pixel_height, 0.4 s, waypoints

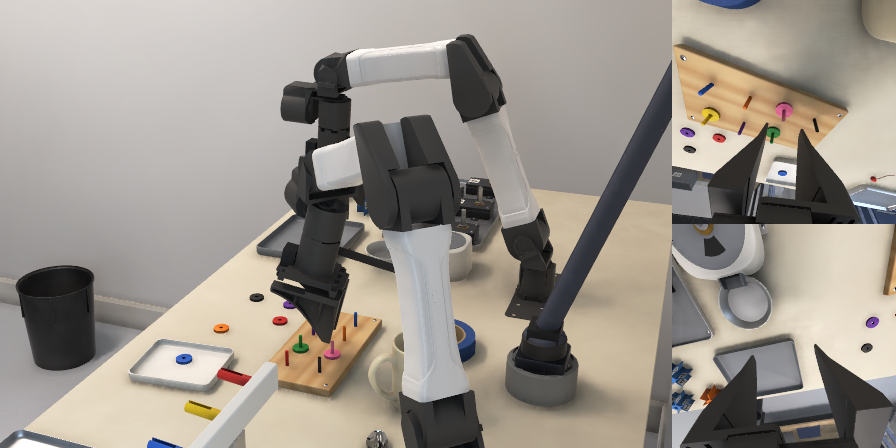R 28 590 1558, -5 100 0, -38 -2 -92, 75. L -13 651 1205, -22 97 4, -20 -1 -98, 40. Camera 712, 0 37 93, 100 1 0

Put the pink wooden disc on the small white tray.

L332348027501500500500
